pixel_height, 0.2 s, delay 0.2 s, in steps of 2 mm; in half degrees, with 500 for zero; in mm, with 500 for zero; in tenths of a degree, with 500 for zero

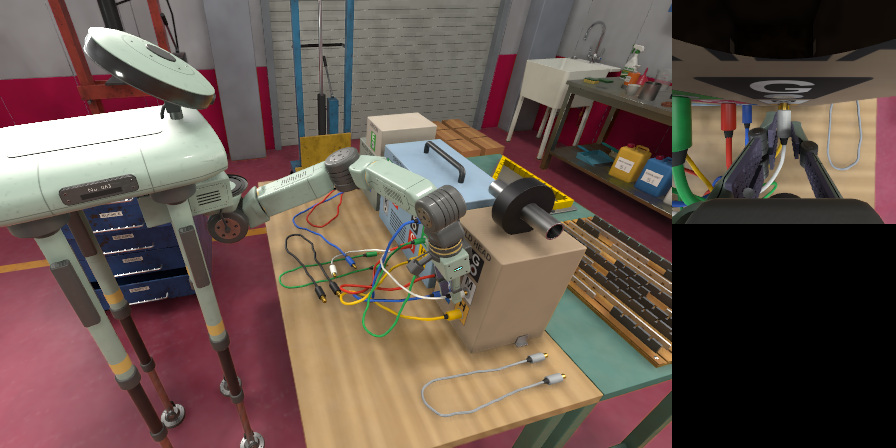R 264 581 570, 30 95 8, 26 0 -97, 17. Base. Camera 1549, 0 57 82, 100 0 0

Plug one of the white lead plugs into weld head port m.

R460289483501500495483 B500500500
